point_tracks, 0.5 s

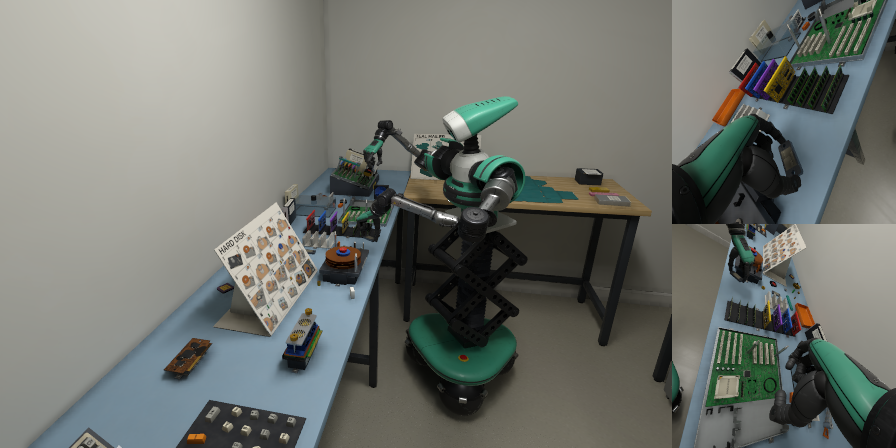R 194 -284 2154, 3 93 36, -69 28 -66, 20, tips 16 22 107, 17 72 108, 6 44 74, -10 40 66, -21 40 59. L 139 50 1764, 3 93 37, 65 26 -71, 36, tips 15 -12 125, 15 -81 126, 6 -45 65, -11 -42 57, -22 -42 52. Base. Camera 762, -2 -93 -37
0: (373.6, 142.7, 2.111)
1: (376.1, 165.7, 2.168)
2: (371.0, 167.3, 2.141)
3: (0.016, 0.022, 0.107)
4: (0.017, 0.072, 0.108)
5: (0.006, 0.044, 0.074)
6: (-0.010, 0.040, 0.066)
7: (-0.021, 0.040, 0.059)
10: (368.8, 207.6, 1.720)
11: (373.6, 237.0, 1.744)
12: (364.0, 233.2, 1.784)
13: (0.015, -0.012, 0.125)
14: (0.015, -0.081, 0.126)
15: (0.006, -0.045, 0.065)
16: (-0.011, -0.042, 0.057)
17: (-0.022, -0.042, 0.052)
base: (0.000, 0.000, 0.000)

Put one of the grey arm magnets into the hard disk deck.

0: (373.5, 142.6, 2.111)
1: (376.0, 165.7, 2.168)
2: (371.0, 167.2, 2.141)
3: (0.016, 0.023, 0.106)
5: (0.006, 0.043, 0.073)
10: (365.8, 202.3, 1.660)
11: (371.0, 230.7, 1.704)
12: (360.8, 230.9, 1.705)
13: (0.015, -0.019, 0.124)
14: (0.016, -0.074, 0.125)
17: (-0.021, -0.041, 0.052)
